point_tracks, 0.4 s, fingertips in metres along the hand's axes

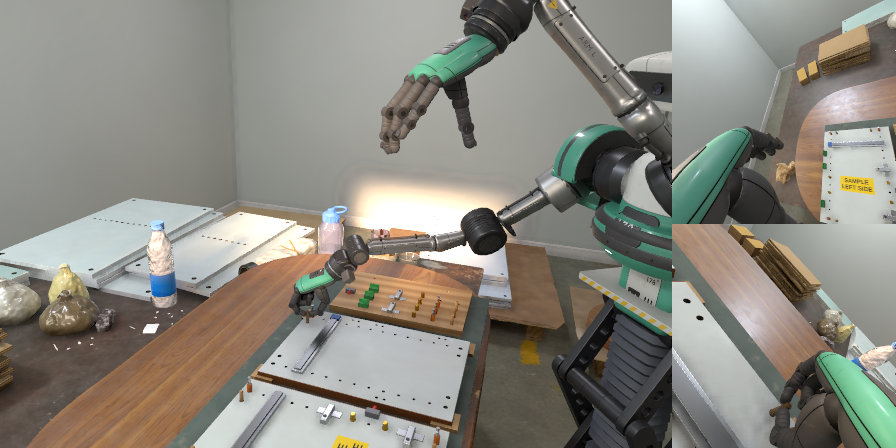R -76 237 1299, -12 93 35, -99 -12 -3, 0, tips 18 35 106, 19 54 109, 7 45 64, -10 41 58, -22 42 52. L 125 -111 674, -2 94 33, 97 -6 23, 96, tips 15 12 123, 21 -106 124, 4 -106 125, -13 -107 122, -28 -104 102. Base. Camera 884, 2 -94 -33
0: (310.2, 273.7, 1.257)
1: (309.2, 315.9, 1.299)
2: (301.5, 315.1, 1.298)
3 thumb: (0.018, 0.035, 0.106)
4 index: (0.019, 0.054, 0.109)
5 middle: (0.007, 0.045, 0.064)
6 ring: (-0.010, 0.041, 0.058)
7 little: (-0.022, 0.042, 0.052)
10: (436.4, 44.2, 0.634)
11: (468.2, 138.7, 0.688)
12: (387.4, 140.8, 0.660)
13 thumb: (0.015, 0.012, 0.123)
14 index: (0.021, -0.106, 0.124)
15 middle: (0.004, -0.106, 0.125)
16 ring: (-0.013, -0.107, 0.122)
17 little: (-0.028, -0.104, 0.102)
base: (0.000, 0.000, 0.000)

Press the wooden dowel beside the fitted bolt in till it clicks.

0: (310.2, 273.8, 1.257)
1: (311.1, 316.3, 1.299)
2: (299.5, 315.0, 1.298)
3 thumb: (0.018, 0.028, 0.106)
4 index: (0.018, 0.063, 0.108)
5 middle: (0.007, 0.044, 0.068)
6 ring: (-0.010, 0.041, 0.060)
7 little: (-0.022, 0.041, 0.054)
10: (436.5, 44.1, 0.634)
11: (468.2, 138.6, 0.688)
12: (387.5, 140.7, 0.660)
